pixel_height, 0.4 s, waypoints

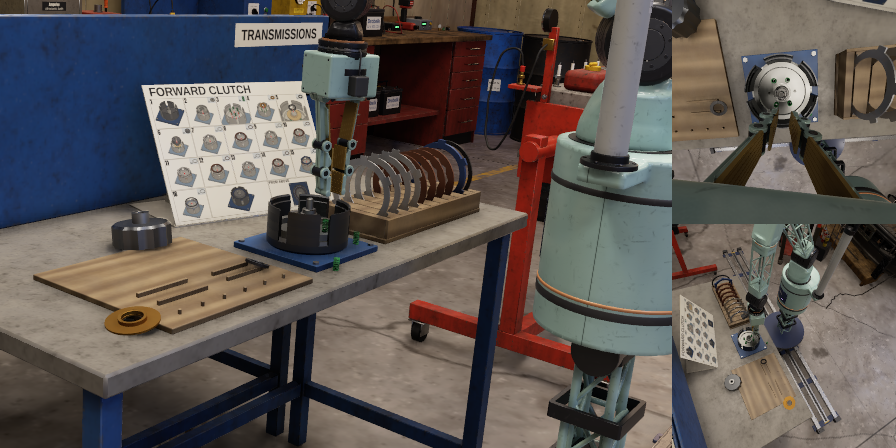R 23 401 1743, -1 100 0, 75 1 66, 23. Camera 535, 2 27 96, 100 -8 0

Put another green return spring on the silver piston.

R352170151500451500500
